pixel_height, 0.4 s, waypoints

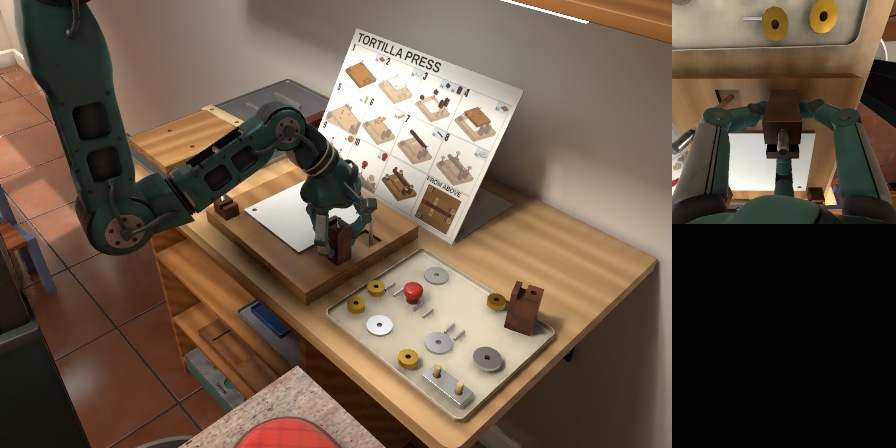R -13 660 808, 3 100 -2, -98 2 -18, 29, tips 0 -25 152, 20 11 151, -18 10 151. Base. Camera 723, -1 61 79, 100 1 0

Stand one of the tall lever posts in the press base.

R333242061500500500485t501511496i490487494m502497499 B500500500
